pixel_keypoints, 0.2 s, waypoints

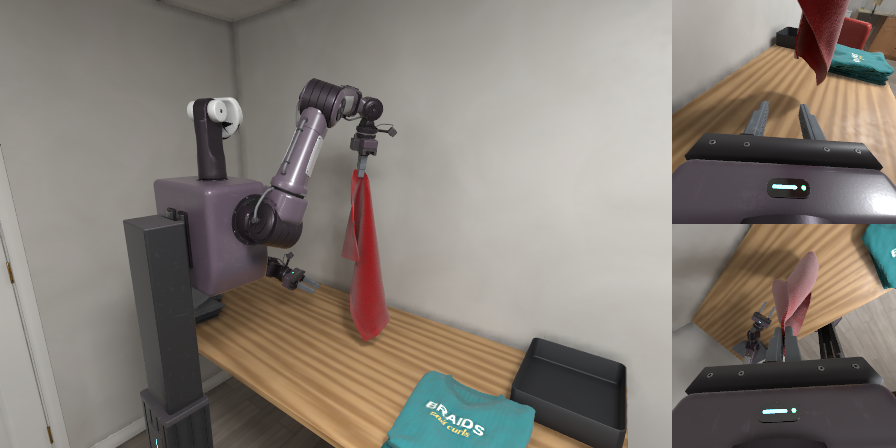R 82 -171 1170, -12 91 40, 26 41 -87, 3. L -89 263 1431, 90 37 -23, -33 23 -92, 44. Base. Camera 779, 0 -97 -24

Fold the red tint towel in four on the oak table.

R529369500522421495523423503 L452576500474598500480589500 B500500500
